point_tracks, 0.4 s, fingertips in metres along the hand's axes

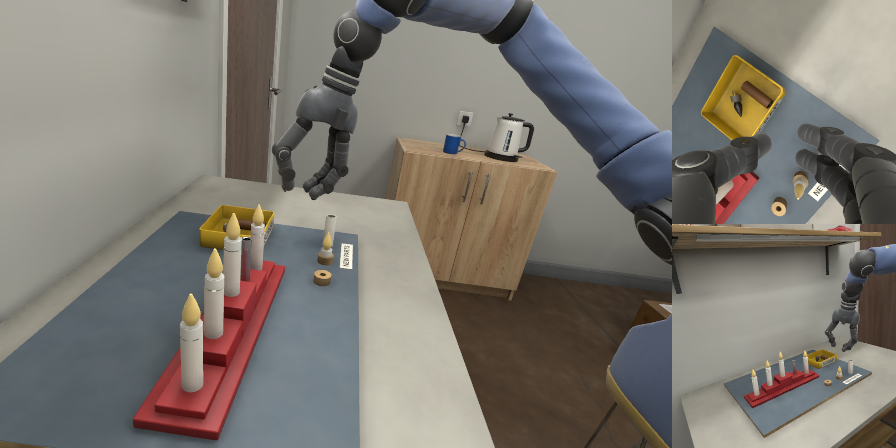R -63 -76 733, -37 85 37, 82 11 56, 26, tips 0 -25 176, 15 24 178, -15 24 178. Camera 1198, 12 -92 -38
0: (324.4, 120.0, 0.689)
1: (289.8, 179.6, 0.720)
2: (311.7, 183.9, 0.746)
3 thumb: (0.000, -0.025, 0.176)
4 index: (0.015, 0.024, 0.178)
5 middle: (-0.015, 0.024, 0.178)

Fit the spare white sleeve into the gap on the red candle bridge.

0: (337.1, 126.5, 0.689)
1: (315.1, 190.0, 0.734)
2: (339.8, 193.7, 0.735)
